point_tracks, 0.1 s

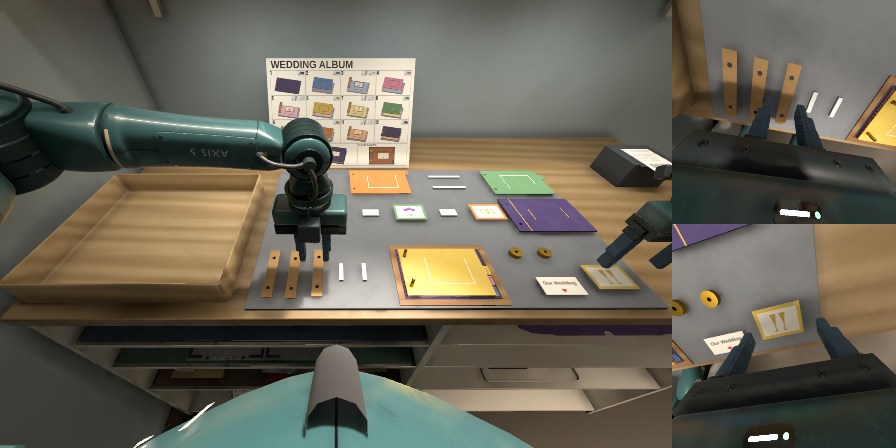R 534 65 469, 0 72 69, 100 1 0, 86. L -40 54 480, 0 72 69, 100 0 0, 31. Base. Head 0 44. Camera 440, 0 -72 -69
0: (697.6, 208.5, 0.386)
1: (603.5, 259.2, 0.469)
2: (662.7, 259.6, 0.469)
10: (309.2, 201.5, 0.396)
11: (327.4, 252.4, 0.480)
12: (299.5, 252.3, 0.480)
base: (0.000, 0.000, 0.000)
head: (0.001, 0.766)

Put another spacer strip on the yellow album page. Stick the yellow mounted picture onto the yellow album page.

0: (695.2, 210.1, 0.388)
1: (601.8, 260.2, 0.471)
2: (660.8, 260.6, 0.471)
10: (309.7, 203.0, 0.398)
11: (327.7, 253.4, 0.482)
12: (299.9, 253.3, 0.482)
head: (-0.002, 0.767)
